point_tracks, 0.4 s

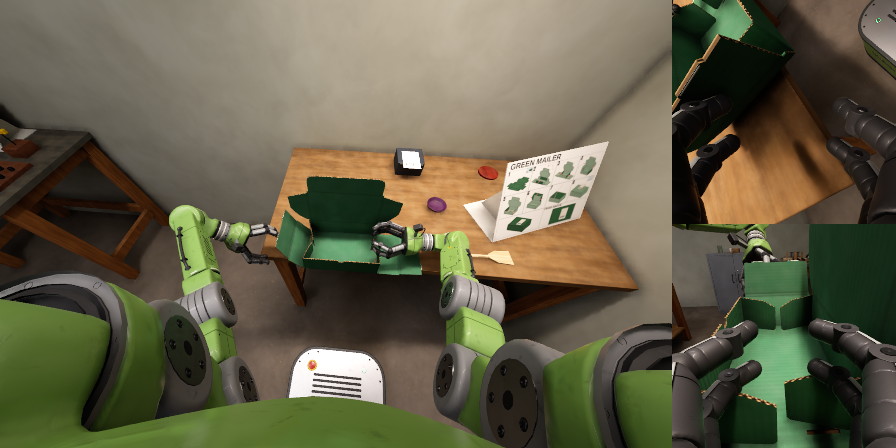R 136 50 770, -99 -6 12, 12 -82 56, 39, tips 18 -27 147, 18 27 147, -18 28 147, -18 -28 147. L -222 81 774, 75 36 55, -51 85 14, 78, tips 19 45 147, 18 -49 147, -18 -46 147, -18 45 146. Base. Camera 756, 0 -57 -82
0: (411.2, 240.2, 0.756)
1: (374.7, 245.2, 0.753)
2: (375.0, 230.5, 0.786)
3: (0.018, -0.027, 0.147)
4: (0.018, 0.027, 0.147)
5: (-0.018, 0.028, 0.147)
6: (-0.018, -0.028, 0.147)
10: (235.3, 235.2, 0.708)
11: (263.5, 258.6, 0.781)
12: (277.0, 234.8, 0.767)
13: (0.019, 0.045, 0.147)
14: (0.018, -0.049, 0.147)
15: (-0.018, -0.046, 0.147)
16: (-0.018, 0.045, 0.146)
base: (0.000, 0.000, 0.000)

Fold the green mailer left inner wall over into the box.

0: (409.5, 242.6, 0.766)
1: (373.6, 247.6, 0.762)
2: (373.8, 232.9, 0.795)
4: (0.018, 0.028, 0.147)
5: (-0.018, 0.036, 0.147)
6: (-0.018, -0.023, 0.146)
10: (245.2, 223.1, 0.720)
11: (272.6, 244.4, 0.798)
12: (285.2, 228.1, 0.766)
13: (0.019, 0.039, 0.147)
14: (0.018, -0.039, 0.147)
15: (-0.018, -0.037, 0.147)
16: (-0.018, 0.036, 0.146)
